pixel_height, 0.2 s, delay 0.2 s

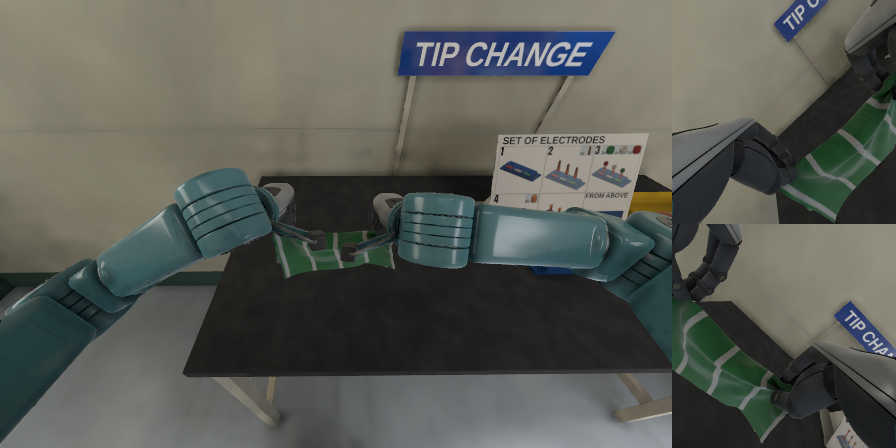R 85 335 323, 0 97 23, 0 -23 97, 0, tips 16 40 123, 21 53 125, 4 54 124. L -90 314 322, 0 97 24, 0 24 -97, 0, tips 15 -41 123, 21 -55 125, 4 -55 124. Base. Head 0 43. Camera 535, 0 68 73, 100 0 0

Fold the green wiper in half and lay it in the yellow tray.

R380236200500500500500t501509497i500494497m500499499 L287228221500500500501t501493497i500506498m500502499 B501470500
